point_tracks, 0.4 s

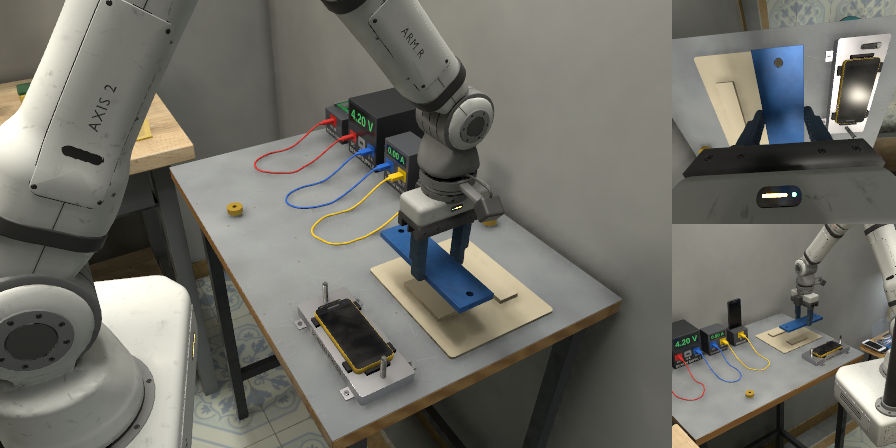R 142 54 782, 2 81 59, -88 29 -37, 56. Camera 598, -2 -81 -58
0: (445.0, 188.6, 0.712)
1: (458.5, 253.2, 0.796)
2: (414.3, 270.4, 0.768)

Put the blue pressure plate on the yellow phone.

0: (380.4, 213.8, 0.671)
1: (398.4, 280.5, 0.754)
2: (355.9, 297.0, 0.729)
